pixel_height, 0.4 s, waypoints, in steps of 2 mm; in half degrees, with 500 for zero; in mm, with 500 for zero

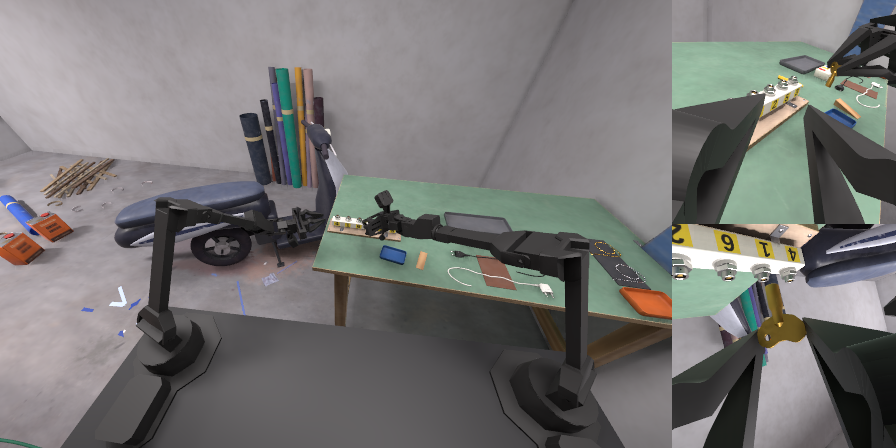R 116 557 651, -52 46 72, -81 -1 -58, 26. L -56 565 670, 94 6 33, 33 1 -94, 26. Camera 1514, 0 66 75, 100 0 0

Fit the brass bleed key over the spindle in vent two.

R365219479500500500496 L320217473
